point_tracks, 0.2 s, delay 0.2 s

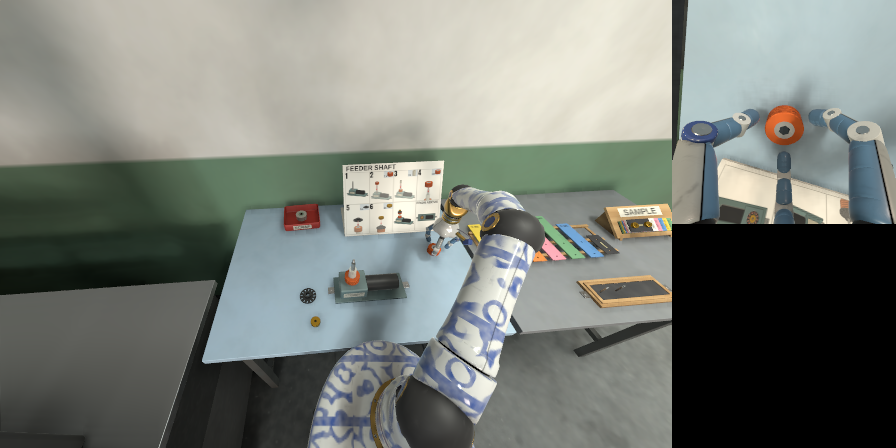R 403 87 901, 0 70 71, -100 -1 1, 63, tips 0 -40 147, 34 20 146, -34 20 146. Base. Camera 743, 0 -70 -71
0: (446.5, 223.7, 0.816)
1: (446.4, 244.9, 0.901)
2: (425.4, 244.7, 0.902)
3: (0.000, -0.040, 0.147)
4: (0.034, 0.020, 0.146)
5: (-0.034, 0.020, 0.146)
base: (0.000, 0.000, 0.000)

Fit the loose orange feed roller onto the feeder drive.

0: (443.0, 227.4, 0.834)
1: (443.2, 247.8, 0.919)
2: (422.5, 247.5, 0.920)
